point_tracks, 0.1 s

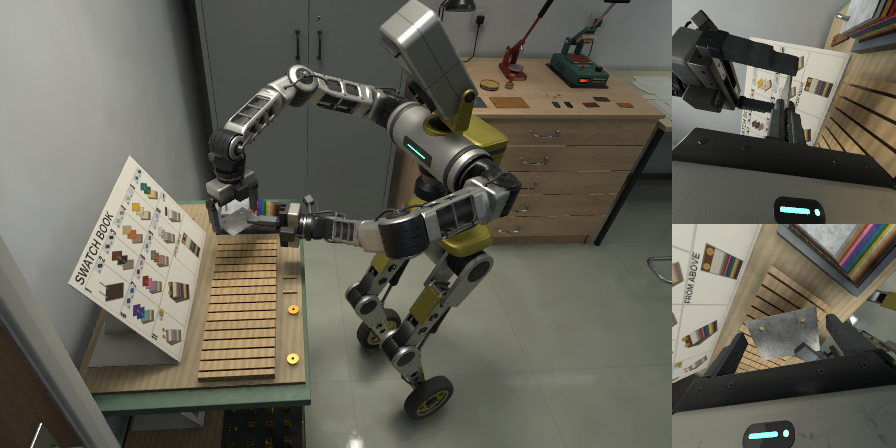R -252 -19 1162, -5 76 65, 64 -48 60, 110. L -210 -6 1164, -100 -9 3, -5 76 65, 2. Base. Camera 915, 5 -76 -65
0: (229.7, 176.2, 1.084)
1: (213.8, 228.1, 1.123)
2: (253.8, 203.9, 1.201)
10: (298.7, 225.2, 1.160)
11: (251.6, 224.1, 1.171)
12: (251.0, 217.5, 1.157)
base: (0.000, 0.000, 0.000)

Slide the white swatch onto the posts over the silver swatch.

0: (229.7, 176.2, 1.084)
1: (219.5, 224.6, 1.134)
2: (248.7, 206.9, 1.191)
10: (298.7, 225.1, 1.161)
11: (251.5, 223.7, 1.171)
12: (251.0, 217.7, 1.158)
